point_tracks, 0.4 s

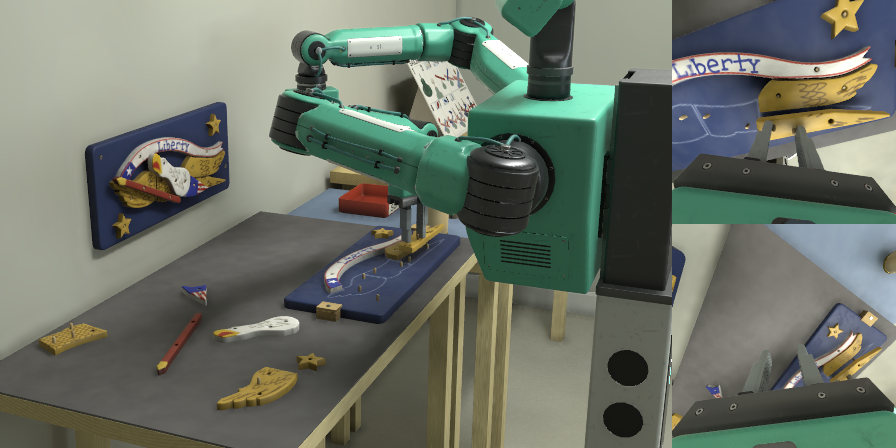R -52 -178 2140, 1 95 30, 95 -10 30, 36. L 163 21 2040, 1 95 30, 77 -20 60, 32. Base. Camera 715, 0 -95 -31
0: (310.6, 88.2, 2.104)
1: (299.3, 143.3, 2.131)
2: (323.4, 141.4, 2.148)
10: (413.6, 178.0, 2.004)
11: (421.5, 230.6, 2.056)
12: (403.7, 235.7, 2.024)
base: (0.000, 0.000, 0.000)

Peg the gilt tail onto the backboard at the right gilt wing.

0: (310.4, 88.2, 2.103)
1: (299.2, 143.3, 2.131)
2: (323.3, 141.3, 2.148)
10: (413.4, 181.7, 2.006)
11: (416.0, 235.8, 2.048)
12: (409.1, 237.8, 2.036)
